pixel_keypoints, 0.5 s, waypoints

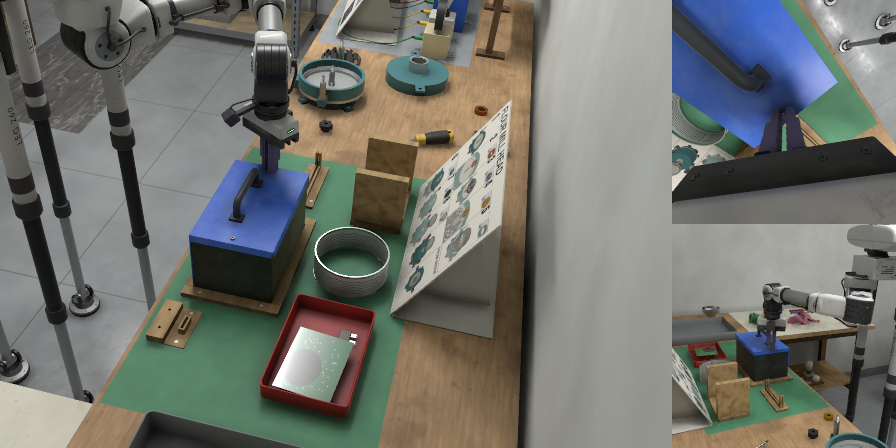R -132 -119 1397, -7 77 64, -72 -48 50, 8. Base. Camera 967, 7 -77 -64

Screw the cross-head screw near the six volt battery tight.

R434332500431414500436406501 B500500500
